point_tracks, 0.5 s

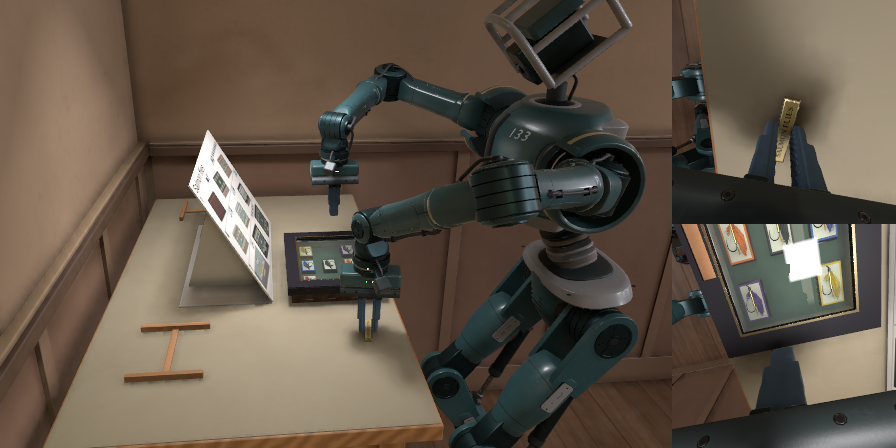R -6 -34 1438, -1 92 40, -99 3 -11, 0. L 62 193 1141, -1 92 40, -100 -3 4, 14. Base. Camera 648, 2 -92 -40
0: (333.4, 161.6, 1.390)
1: (336.8, 208.8, 1.439)
2: (328.6, 209.1, 1.437)
10: (369.7, 268.0, 1.093)
11: (358.6, 322.8, 1.142)
12: (376.2, 323.5, 1.141)
base: (0.000, 0.000, 0.000)

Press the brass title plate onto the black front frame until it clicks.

0: (336.6, 147.3, 1.445)
1: (339.9, 193.2, 1.495)
2: (331.8, 193.4, 1.492)
10: (371.2, 240.3, 1.076)
11: (363.5, 297.2, 1.125)
12: (374.1, 297.9, 1.123)
